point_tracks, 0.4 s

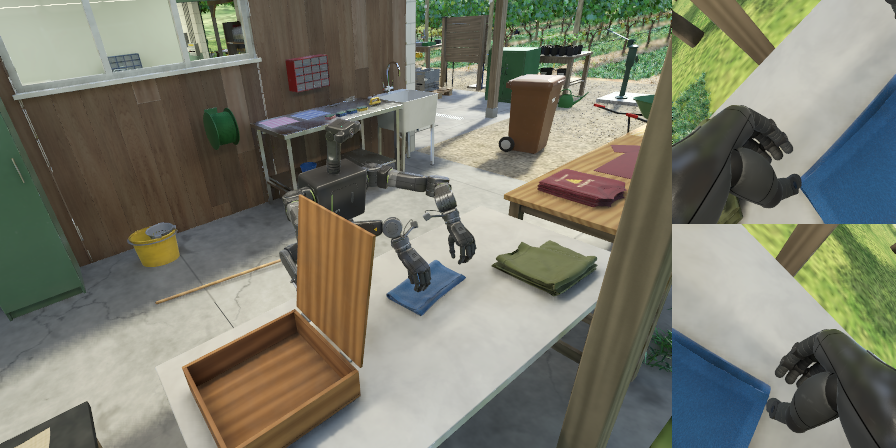R 288 209 1407, 6 87 49, 69 32 -65, 25, tips 15 26 124, 21 67 125, 4 67 125, -13 67 122, -27 69 109. L 463 130 1524, 7 86 50, -45 -42 79, 25, tips 15 -27 125, 21 -67 126, 4 -67 125, -12 -67 122, -28 -69 109. Base. Camera 982, -9 -88 -47
0: (418.3, 254.0, 1.347)
1: (411.5, 279.5, 1.421)
2: (422.1, 284.9, 1.392)
3: (0.015, 0.026, 0.124)
4: (0.021, 0.067, 0.125)
5: (0.004, 0.067, 0.125)
6: (-0.013, 0.067, 0.122)
7: (-0.027, 0.069, 0.109)
10: (459.0, 230.2, 1.464)
11: (452.2, 254.2, 1.542)
12: (460.4, 260.0, 1.507)
13: (0.015, -0.027, 0.125)
14: (0.021, -0.067, 0.126)
15: (0.004, -0.067, 0.125)
16: (-0.012, -0.067, 0.122)
17: (-0.028, -0.069, 0.109)
base: (0.000, 0.000, 0.000)

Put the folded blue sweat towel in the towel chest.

0: (419.7, 256.4, 1.347)
1: (409.2, 280.6, 1.428)
2: (426.6, 288.5, 1.386)
3: (0.015, 0.014, 0.124)
4: (0.021, 0.080, 0.125)
5: (0.004, 0.080, 0.125)
6: (-0.013, 0.081, 0.122)
7: (-0.027, 0.082, 0.109)
10: (457.3, 234.6, 1.464)
11: (447.8, 256.7, 1.552)
12: (461.0, 265.7, 1.498)
13: (0.015, -0.014, 0.125)
14: (0.021, -0.080, 0.126)
15: (0.004, -0.080, 0.125)
16: (-0.012, -0.080, 0.122)
17: (-0.028, -0.082, 0.109)
